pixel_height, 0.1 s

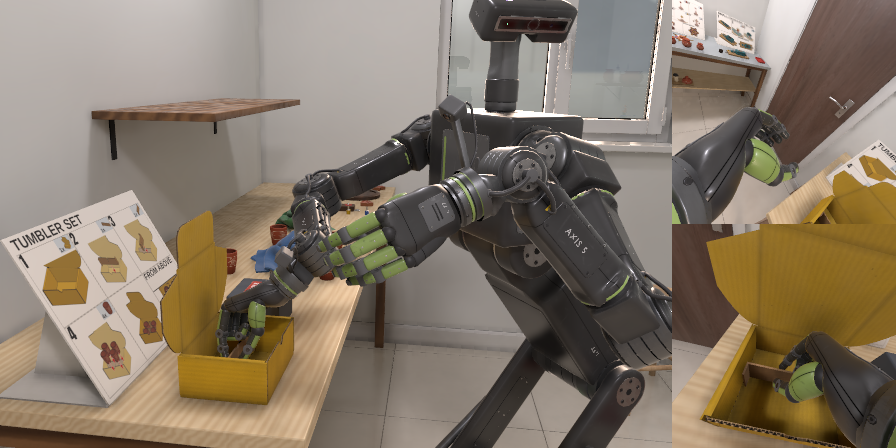R -168 462 949, -17 90 -40, -95 -5 30, 5, tips 15 32 124, 15 62 126, 6 43 69, -10 40 62, -22 39 57. L 6 193 697, -80 48 36, 41 -1 91, 40, tips 15 -19 124, 21 -74 126, 4 -74 125, -12 -75 122, -27 -77 109. Base. Camera 507, 0 24 97, 100 -1 0

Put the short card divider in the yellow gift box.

R233354045500500500501t500499500i500499500m500500502r500500502l501500502 L339242314500500500501t499500501i500499500m500500500r500500500l500500500 B500500500
